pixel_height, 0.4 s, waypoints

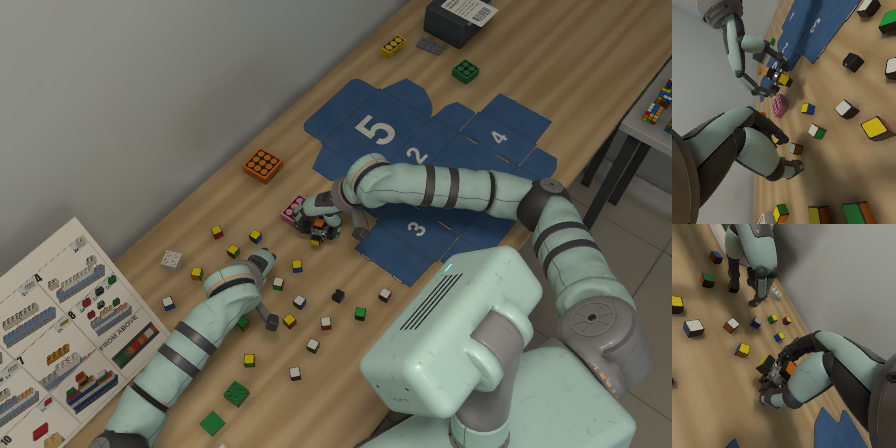R -41 1108 694, 0 100 0, -96 0 28, 50, tips 13 8 105, 20 71 106, 5 71 105. L -152 1122 599, -21 96 18, -42 8 -91, 18, tips 12 -18 104, 13 -61 105, 5 -36 62. Base. Camera 1185, -1 84 54, 100 1 0

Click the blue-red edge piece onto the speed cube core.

R327234084500488500485t503540488i499480497m500480494 L268276063494504491501t500500500i500501500m500500500 B500500500
